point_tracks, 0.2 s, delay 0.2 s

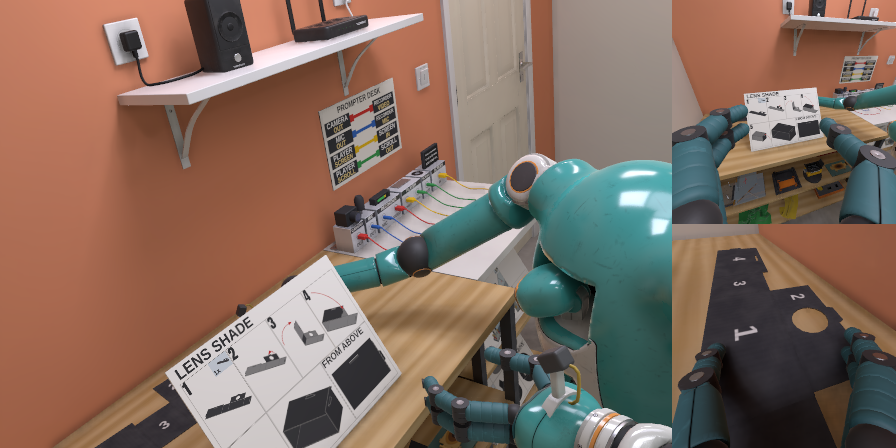R -257 326 1348, -69 72 -12, -49 -33 81, 126, tips 0 -75 145, 12 74 147, -12 74 147. L 144 166 633, -58 -17 80, 80 -31 51, 79, tips 0 49 145, 12 -47 147, -12 -47 147. Base. Camera 808, -17 -90 -40
0: (260.9, 324.7, 1.362)
1: (235.7, 379.9, 1.289)
2: (214.7, 346.7, 1.407)
3: (0.000, -0.075, 0.145)
4: (0.012, 0.074, 0.147)
5: (-0.012, 0.074, 0.147)
10: (564.1, 423.5, 0.537)
11: (495.8, 355.1, 0.659)
12: (433.9, 395.7, 0.608)
13: (0.000, 0.049, 0.145)
14: (0.012, -0.047, 0.147)
15: (-0.012, -0.047, 0.147)
base: (0.000, 0.000, 0.000)

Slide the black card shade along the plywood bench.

0: (284.2, 312.6, 1.406)
1: (260.8, 365.6, 1.335)
2: (240.0, 334.5, 1.455)
3: (0.000, -0.075, 0.146)
10: (563.2, 422.1, 0.538)
11: (495.1, 354.2, 0.659)
12: (433.4, 394.4, 0.608)
